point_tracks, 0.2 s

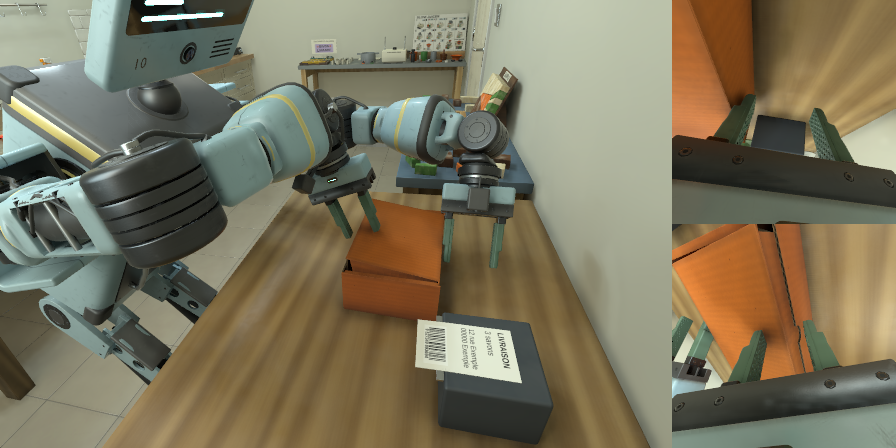R 44 6 653, 41 83 37, -87 23 44, 44. L 226 57 616, -11 99 -2, 95 11 -28, 63. Base. Camera 438, -5 -86 -51
0: (332.1, 166.3, 0.609)
1: (376.2, 222.0, 0.639)
2: (344.0, 230.2, 0.667)
10: (476.7, 186.5, 0.619)
11: (495.6, 260.3, 0.605)
12: (443.5, 253.9, 0.628)
base: (0.000, 0.000, 0.000)

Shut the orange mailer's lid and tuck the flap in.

0: (332.1, 174.8, 0.618)
1: (375.1, 229.6, 0.649)
2: (343.5, 237.2, 0.676)
10: (476.7, 186.5, 0.619)
11: (495.6, 260.3, 0.605)
12: (443.6, 253.8, 0.628)
